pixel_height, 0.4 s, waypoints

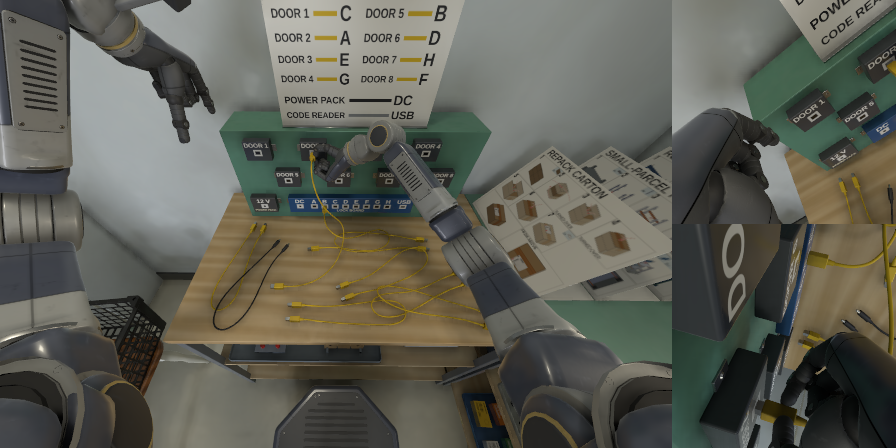R -68 352 576, -88 -1 48, -4 100 -5, 2, tips 16 34 106, 18 58 107, 7 45 63, -10 43 56, -22 42 51. L -251 177 414, 0 100 0, -1 0 -100, 72, tips 15 12 123, 15 -106 124, 6 -44 74, -10 -41 67, -21 -39 60. Base. Head 0 48. Camera 647, 0 74 67, 100 0 0

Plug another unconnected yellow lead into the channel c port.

R312154297500500500498t505521487i505481485m500499500r500500500l501498501 L198119469t500500500i500500500m500500500r500500500l501500499 B500500500
